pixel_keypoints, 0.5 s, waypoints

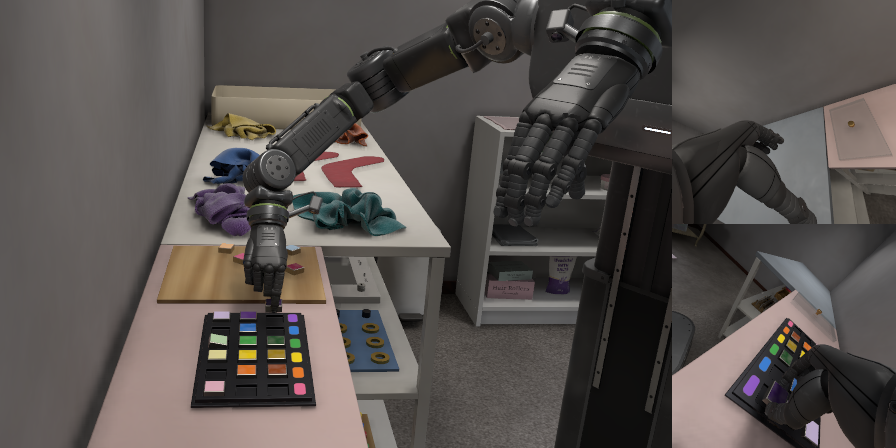R -97 120 1114, -5 94 33, 7 33 -94, 13, tips 14 21 105, 13 55 106, 5 38 53, -9 36 47, -18 35 43. L 170 -22 583, -5 95 32, 75 -18 64, 81, tips 13 10 103, 18 -89 104, 3 -90 105, -11 -90 102, -24 -88 86. Base. Camera 519, 5 -95 -32

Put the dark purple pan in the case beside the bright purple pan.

R440518504439621497438630508t501510498i500491497m500500500r500500500l500500500 L728234500 B500500500
